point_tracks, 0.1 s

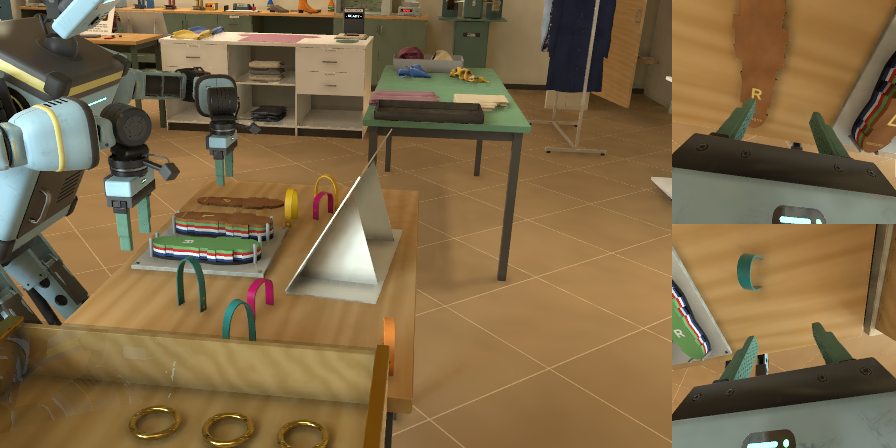R -371 20 1258, -1 93 36, -12 36 -93, 76. L -303 -129 1852, -2 94 35, -12 34 -93, 76. Base. Camera 636, 2 -93 -35
0: (129.1, 171.9, 1.215)
1: (145.0, 224.8, 1.303)
2: (124.7, 244.0, 1.214)
10: (222.2, 132.4, 1.811)
11: (219.1, 180.7, 1.807)
12: (228.8, 170.9, 1.897)
base: (0.000, 0.000, 0.000)

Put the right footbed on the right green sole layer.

0: (129.2, 172.2, 1.215)
1: (145.0, 225.0, 1.303)
2: (124.7, 244.2, 1.214)
10: (225.0, 129.5, 1.851)
11: (221.9, 176.8, 1.848)
12: (231.2, 167.2, 1.938)
